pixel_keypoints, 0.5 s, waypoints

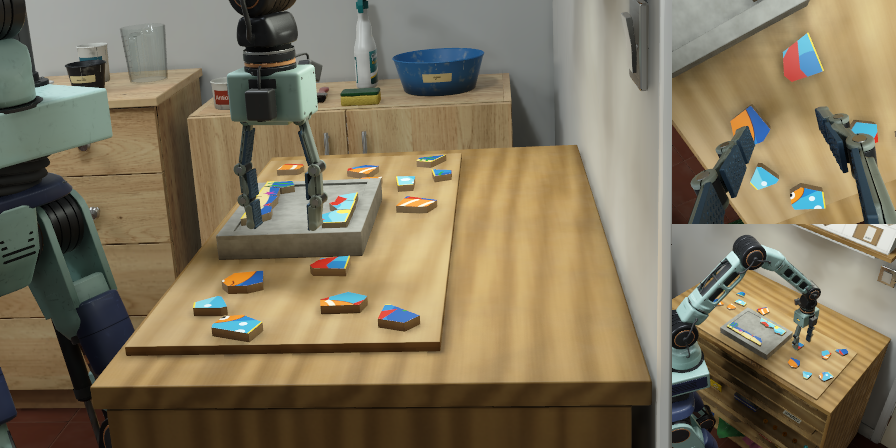R -66 -15 1397, 7 95 29, 95 2 -32, 69. Base. Camera 491, -7 -95 -29

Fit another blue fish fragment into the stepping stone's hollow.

R389423397366570404432580394
